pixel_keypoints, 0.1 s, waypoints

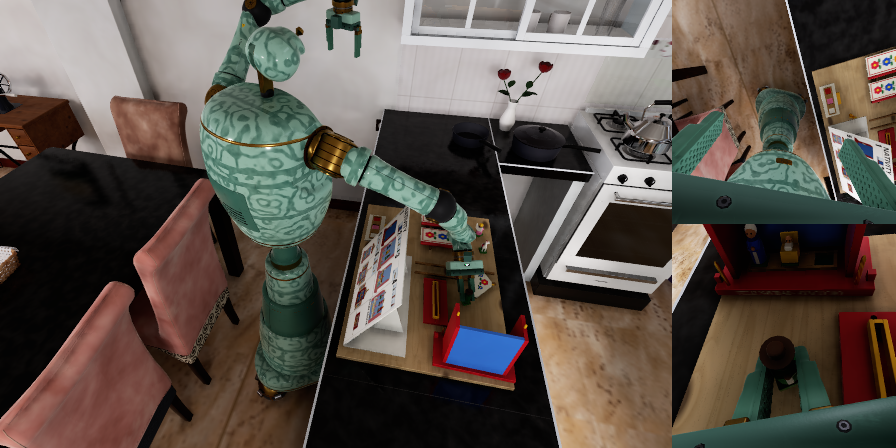R 433 243 1212, 5 99 -13, -100 4 -6, 21. L 26 -603 1269, 3 72 70, 75 44 -49, 110. Base. Camera 1071, -1 -74 -68

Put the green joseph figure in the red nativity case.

R625557494633611494624612494 L506181500 B500500500
